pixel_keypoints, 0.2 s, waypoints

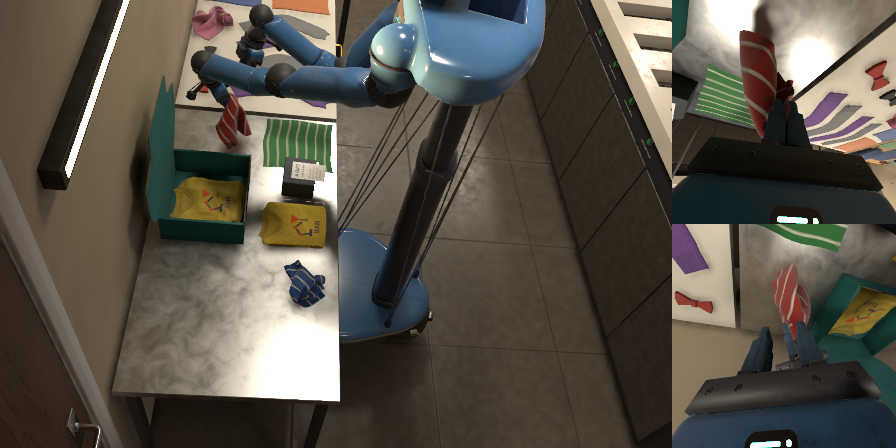R -308 -497 2075, -34 65 68, 42 75 -51, 35. L -378 -420 2119, 14 34 93, -46 -81 37, 7. Base. Camera 1653, 13 -60 -79

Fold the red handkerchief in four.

R417232500 L378286500388312499390318501 B500500500
